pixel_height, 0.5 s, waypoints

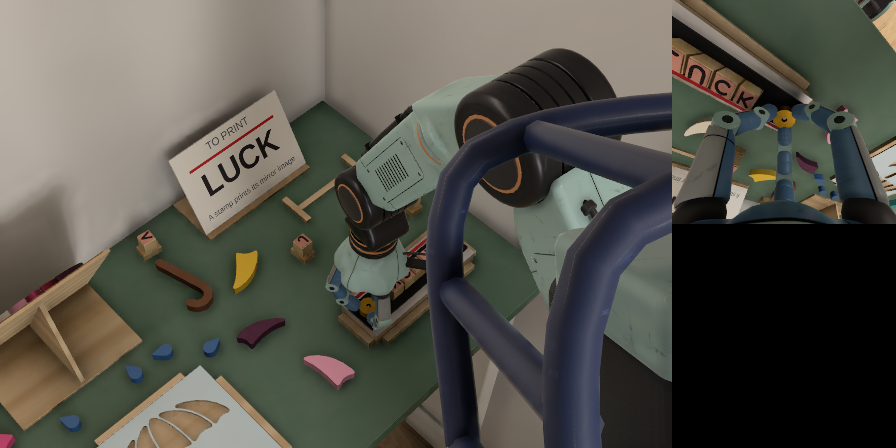R 52 1107 682, 0 100 0, -65 0 -76, 20, tips 0 -17 146, 16 10 146, -16 10 146. Camera 1152, 1 80 59, 100 -1 0

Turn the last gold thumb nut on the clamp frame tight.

R368303046499580501485t500514493i484489491m515489491
